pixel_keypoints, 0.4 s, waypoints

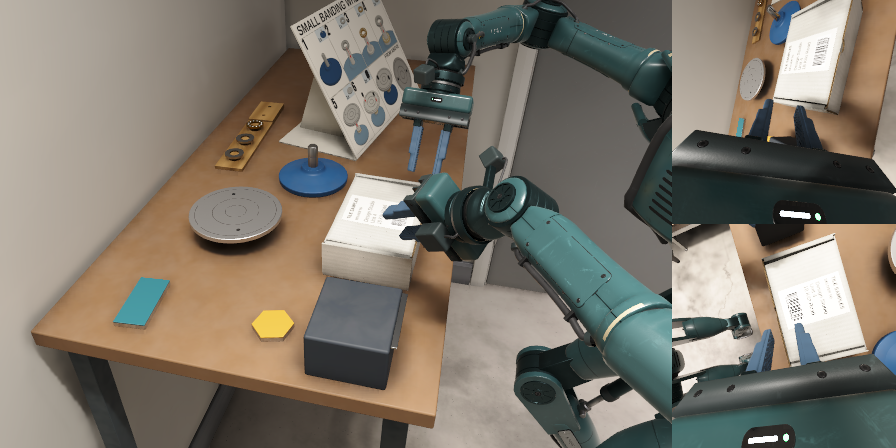R 146 -95 936, -19 98 10, -95 -21 25, 30. L 91 -2 794, -53 6 85, 62 71 34, 30. Base. Camera 609, 1 -81 -59

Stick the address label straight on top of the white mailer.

R623269518623379518593372519 L626487500574515500553477500 B500500500
